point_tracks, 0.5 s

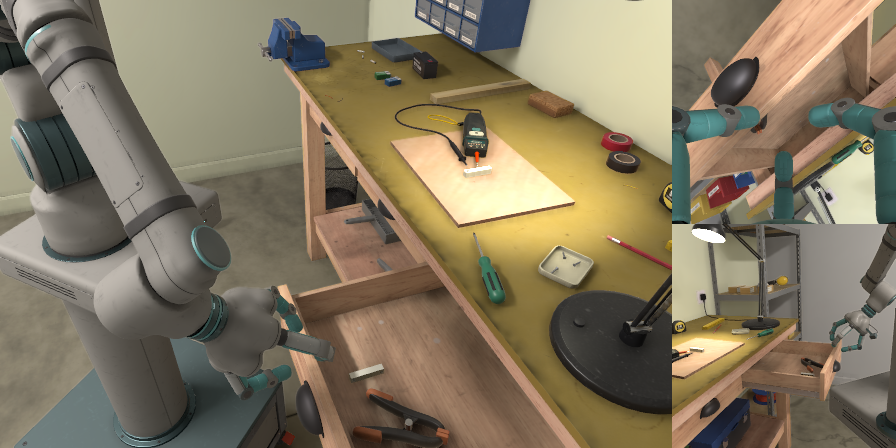R -52 191 755, 57 40 72, 58 -81 0, 59, tips 0 -39 169, 34 20 169, -34 19 169. Camera 765, 0 -79 -61
0: (245.0, 330.2, 0.668)
1: (285.2, 371.1, 0.755)
2: (315.5, 328.7, 0.755)
3: (0.000, -0.039, 0.169)
4: (0.034, 0.020, 0.169)
5: (-0.034, 0.019, 0.169)

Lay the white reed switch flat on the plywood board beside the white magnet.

0: (334.3, 281.7, 0.710)
1: (332.1, 344.6, 0.778)
2: (365.3, 310.2, 0.810)
